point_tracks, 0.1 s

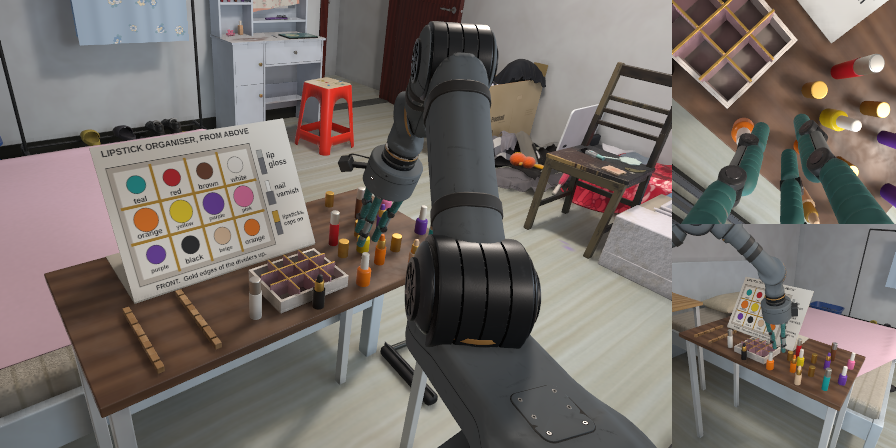R 63 21 1033, -25 70 67, -55 -67 50, 30. Base. Camera 1375, 6 -87 -48
0: (383.2, 190.7, 0.952)
1: (372.0, 241.6, 1.020)
2: (358.1, 225.2, 1.045)
base: (0.000, 0.000, 0.000)

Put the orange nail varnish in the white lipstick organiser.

0: (388.3, 193.3, 0.941)
1: (376.6, 244.5, 1.009)
2: (362.5, 227.8, 1.034)
